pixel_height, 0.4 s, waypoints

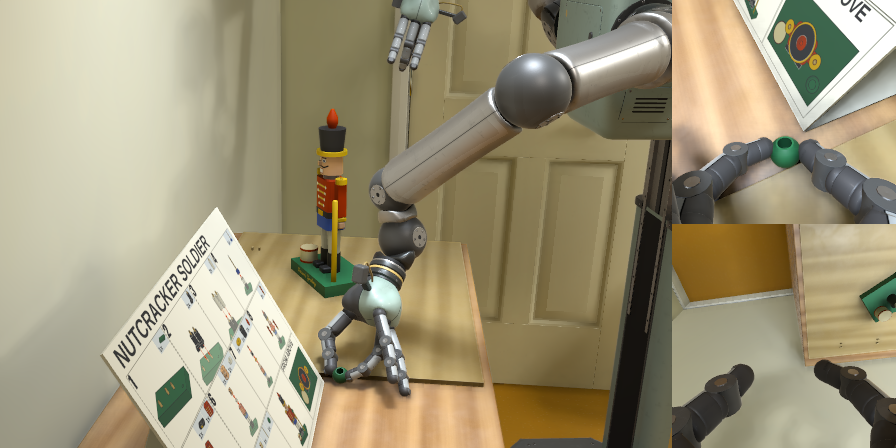R 148 204 1667, -24 97 4, -15 0 -99, 44, tips 0 -32 145, 23 103 129, 0 30 146, -23 102 130. L 20 569 1018, -40 64 -66, -85 2 53, 17, tips 0 19 144, 23 -90 139, 0 -15 146, -23 -93 137. Base. Camera 590, 1 32 95, 100 -2 0

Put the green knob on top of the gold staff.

R404060386500500500499t500500500i500500500m500500500r500501499 L343361030500500500485t500486495i500504502m500520491r500509505 B500500500
